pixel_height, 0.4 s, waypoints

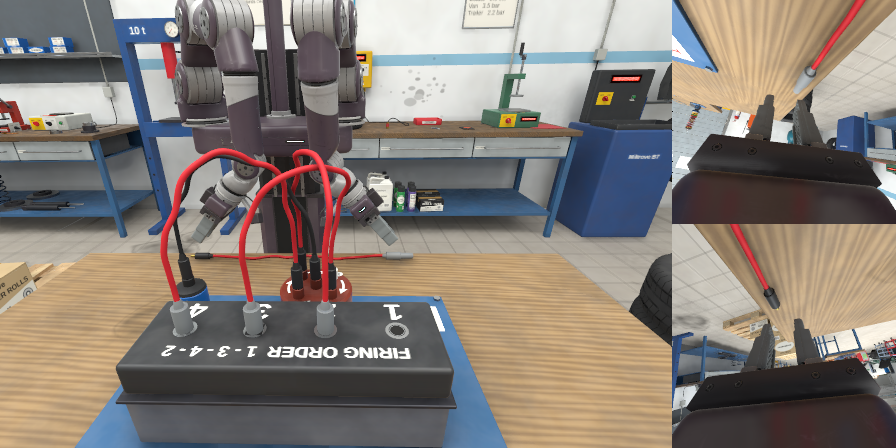R -335 344 730, -63 78 3, -10 -4 -99, 29. L 122 344 703, 65 76 -3, -5 8 100, 29. Base. Camera 425, -1 41 91, 100 1 0

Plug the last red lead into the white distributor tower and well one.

R198231078505492512500 L391233075510509490500 B500500500
